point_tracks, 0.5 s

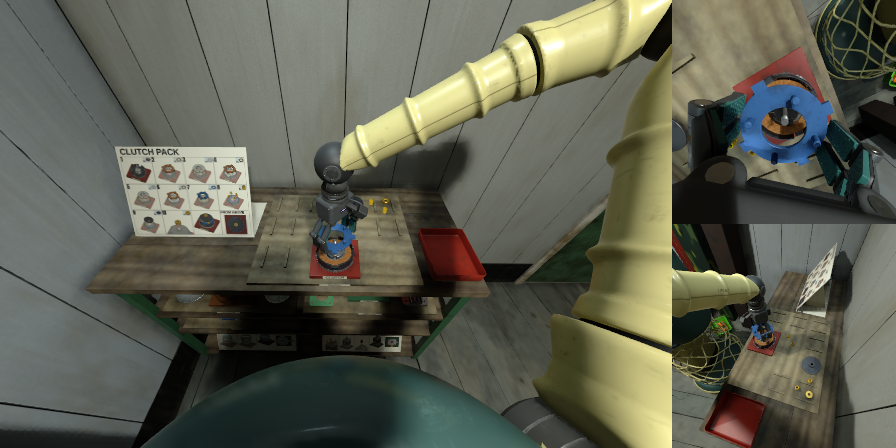R -2 35 633, 0 70 71, -71 50 -49, 98. Base. Head -5 45. Camera 1395, 0 -71 -71
0: (333.9, 202.9, 0.547)
1: (348.4, 224.8, 0.662)
2: (318.6, 246.8, 0.604)
base: (0.000, 0.000, 0.000)
head: (-0.094, 0.783)

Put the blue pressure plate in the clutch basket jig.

0: (334.5, 208.6, 0.560)
1: (348.0, 229.9, 0.673)
2: (319.9, 250.8, 0.617)
